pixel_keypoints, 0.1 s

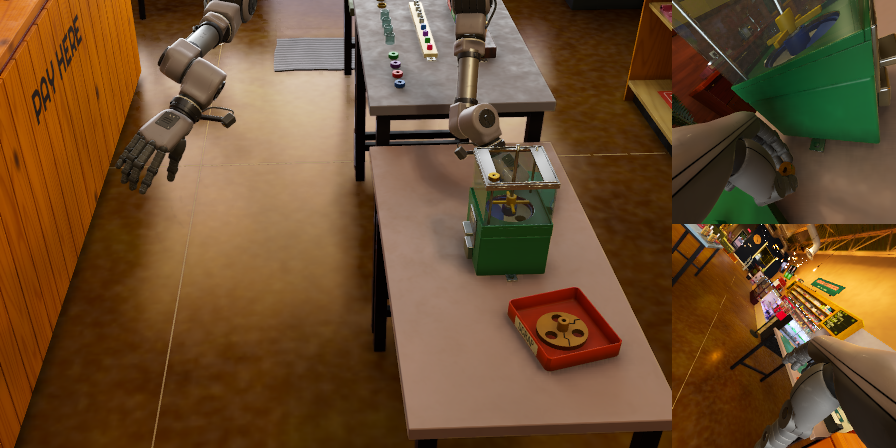R -353 -84 1660, -35 88 33, -35 21 -91, 96, tips 15 -12 123, 26 105 124, 5 106 125, -16 106 122, -40 102 103. L 399 -34 2020, 0 81 58, -73 -39 55, 15, tips 15 -31 124, 22 -61 125, 5 -63 125, -12 -41 57, -27 -39 53. Base. Camera 1179, -1 -81 -58

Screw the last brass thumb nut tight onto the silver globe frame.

R337350500t500500500 L674392488665454486673459490t501486496i499508497m500507498r500500500l500499498 B500500500
